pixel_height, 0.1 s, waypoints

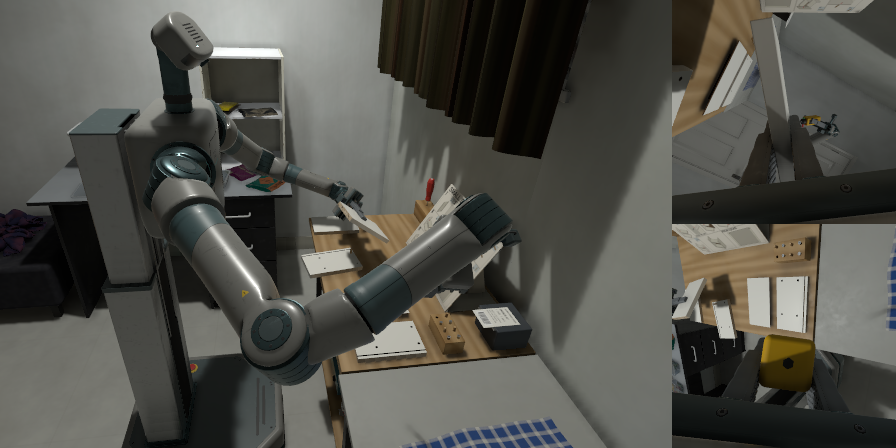R 208 516 683, -8 84 54, -1 54 -84, 42. L 121 740 1329, 32 0 -95, 57 -80 19, 16. Base. Camera 909, 2 50 87, 100 -4 0

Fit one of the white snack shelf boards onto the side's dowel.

R426279395500500500490 L356218176474500578484 B500500500
